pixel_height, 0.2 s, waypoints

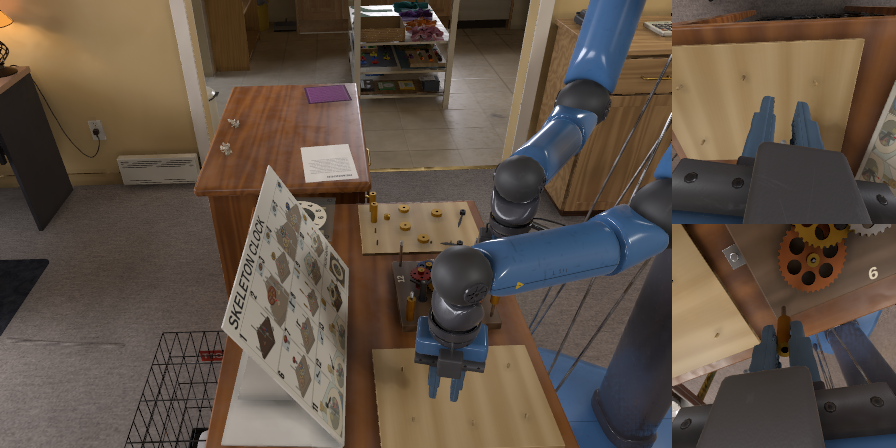R 279 652 713, 0 100 0, 22 0 97, 14. L 147 661 497, 0 100 0, -98 0 20, 20. Base. Camera 752, -1 58 81, 100 2 0

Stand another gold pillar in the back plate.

R494293076501500500486 L443387092 B500500500
